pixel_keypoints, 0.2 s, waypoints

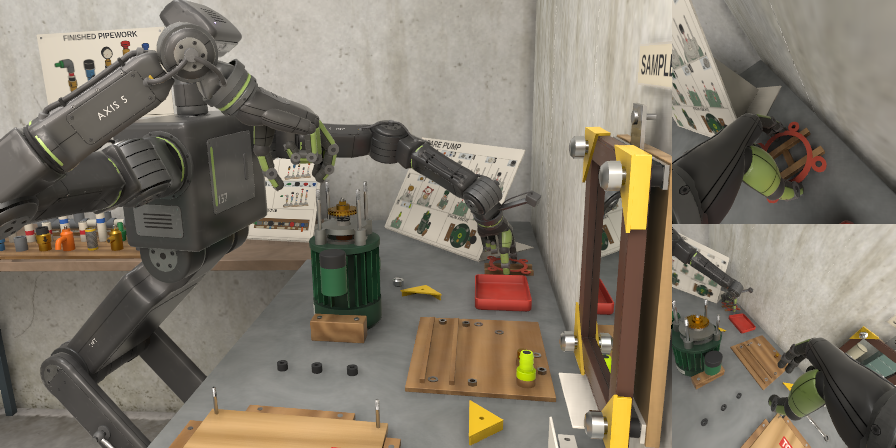R -53 -67 836, 15 87 47, 95 -25 17, 43, tips 15 18 124, 24 75 125, 6 76 126, -10 40 66, -22 40 60. L 406 97 1421, 22 96 19, -34 25 -91, 77, tips 15 -2 125, 25 -97 125, 6 -93 125, -10 -40 59, -21 -40 54. Base. Camera 487, -5 -97 -25

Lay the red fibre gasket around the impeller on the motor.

R445301500442434501481419500t500500500i500500500r500500500l500500500 L662479498668560503671544493t502475499i498516501m500508500r500499498l500499499 B500500500
